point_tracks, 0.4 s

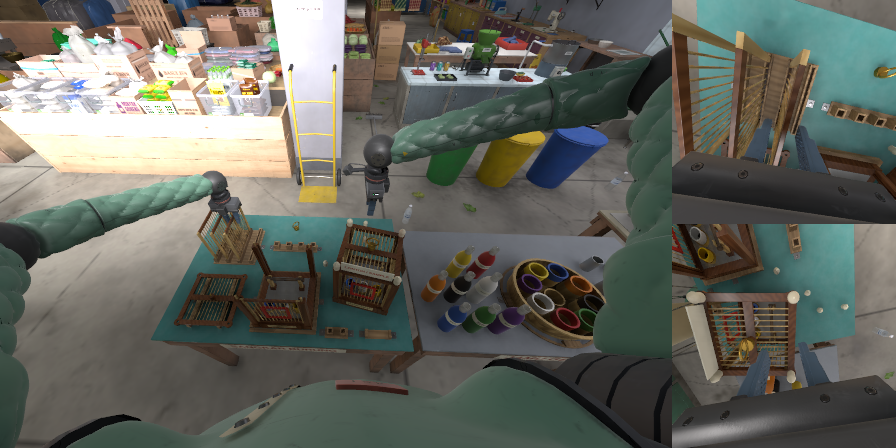R 115 -58 759, -1 66 75, 3 -75 66, 40. L -453 -17 988, 0 65 76, 100 3 -2, 34. Base. Head -7 49. Camera 1680, 0 -65 -76
0: (374.1, 177.2, 0.668)
1: (369.7, 212.3, 0.739)
2: (368.5, 199.8, 0.779)
10: (222.0, 199.1, 0.898)
11: (238.4, 219.3, 0.988)
12: (226.3, 218.9, 0.989)
base: (0.000, 0.000, 0.000)
head: (-0.120, 0.850)

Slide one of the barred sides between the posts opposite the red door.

0: (398.2, 161.2, 0.703)
1: (391.8, 196.2, 0.773)
2: (389.6, 184.9, 0.813)
10: (222.2, 199.1, 0.897)
11: (238.6, 219.3, 0.988)
12: (226.5, 219.0, 0.989)
head: (-0.117, 0.849)
